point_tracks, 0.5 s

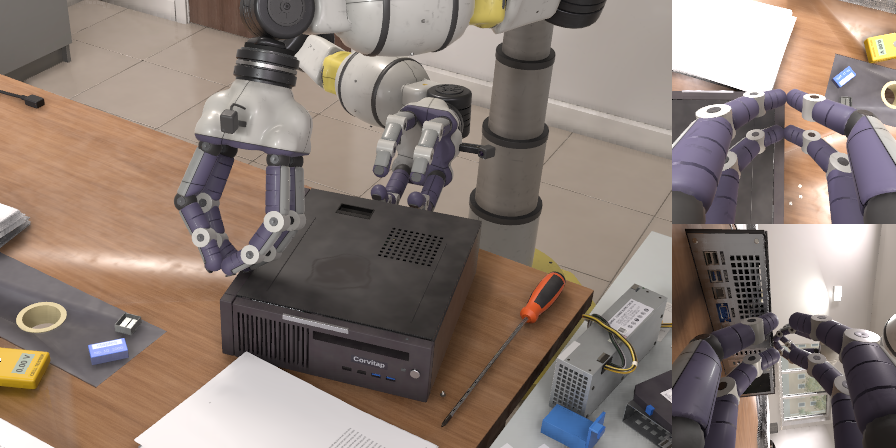R 99 -64 1595, -32 42 -85, 6 -89 -45, 14, tips 30 -20 234, 29 20 234, -29 20 234, -29 -19 235. L -138 46 1383, -18 98 8, -95 -19 26, 0, tips 30 15 231, 29 -9 232, -29 -11 231, -29 11 231. Camera 930, 2 -84 -55
0: (417.9, 153.7, 1.697)
1: (397.9, 191.2, 1.602)
2: (399.7, 171.5, 1.587)
3: (0.030, -0.020, 0.234)
4: (0.029, 0.020, 0.234)
5: (-0.029, 0.020, 0.234)
6: (-0.029, -0.019, 0.235)
10: (247.8, 169.5, 1.374)
11: (225.7, 256.0, 1.386)
12: (239.4, 259.0, 1.380)
13: (0.030, 0.015, 0.231)
14: (0.029, -0.009, 0.232)
15: (-0.029, -0.011, 0.231)
16: (-0.029, 0.011, 0.231)

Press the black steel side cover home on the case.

0: (418.0, 153.9, 1.697)
1: (398.0, 191.5, 1.602)
2: (399.9, 171.6, 1.587)
6: (-0.029, -0.020, 0.235)
10: (249.4, 170.6, 1.373)
11: (227.2, 257.2, 1.385)
12: (240.9, 260.2, 1.379)
13: (0.030, 0.005, 0.227)
14: (0.029, 0.006, 0.225)
15: (-0.029, 0.002, 0.224)
16: (-0.029, -0.004, 0.225)
